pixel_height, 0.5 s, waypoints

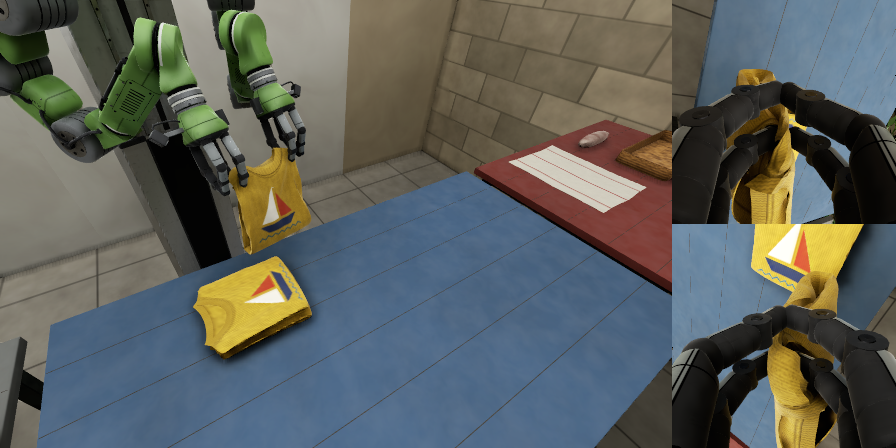R -201 349 502, 38 87 -31, -68 49 55, 0, tips 18 -3 147, 18 6 147, -18 8 147, -18 -11 148. L -91 349 635, 38 87 -31, 67 -49 -56, 0, tips 18 3 146, 18 -6 148, -18 -9 148, -18 8 148. Base. Camera 612, 2 67 74, 100 -2 0

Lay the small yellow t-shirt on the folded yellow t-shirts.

R230183263500500500500t500529481i500457467m500458469r500545467 L293151263500500500500t500472480i500543467m500544467r500454465 B463367569
